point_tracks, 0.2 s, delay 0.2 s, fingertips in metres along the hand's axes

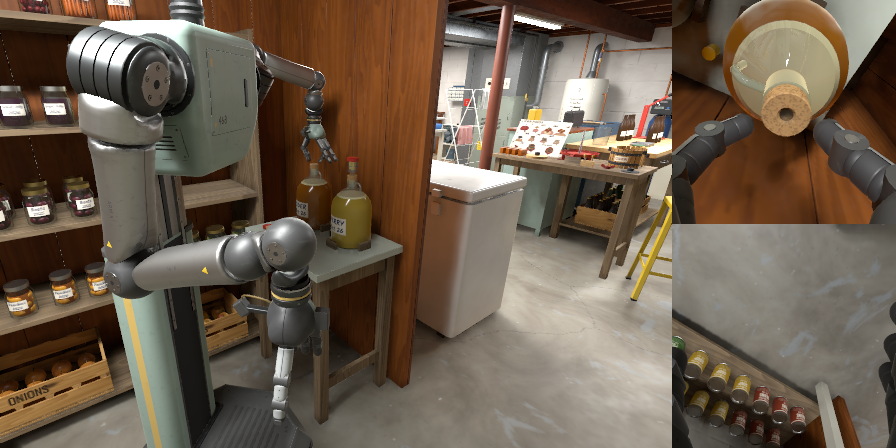R -69 248 599, -1 94 35, 18 -34 92, 126, tips 0 -75 145, 23 74 147, 0 74 147, -23 74 147. L -92 -280 1566, -1 94 34, -86 -18 47, 39, tips 0 29 144, 23 -92 138, 0 -28 146, -23 -92 138. Base. Camera 586, 1 -94 -35
0: (291.0, 311.6, 0.558)
1: (278.9, 410.3, 0.532)
2: (304.5, 345.2, 0.667)
3 thumb: (0.000, -0.075, 0.145)
4 index: (0.023, 0.074, 0.147)
5 middle: (0.000, 0.074, 0.147)
6 ring: (-0.023, 0.074, 0.147)
10: (313.1, 128.7, 1.525)
11: (307.7, 156.9, 1.579)
12: (319.2, 158.2, 1.552)
13 thumb: (0.000, 0.029, 0.144)
14 index: (0.023, -0.092, 0.138)
15 middle: (0.000, -0.028, 0.146)
16 ring: (-0.023, -0.092, 0.138)
base: (0.000, 0.000, 0.000)

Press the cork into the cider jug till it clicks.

0: (290.6, 312.1, 0.557)
1: (278.5, 410.9, 0.531)
2: (304.2, 345.6, 0.666)
10: (313.2, 128.6, 1.524)
11: (307.3, 156.7, 1.579)
12: (319.3, 158.1, 1.550)
13 thumb: (0.000, 0.030, 0.145)
14 index: (0.023, -0.100, 0.131)
16 ring: (-0.023, -0.100, 0.131)
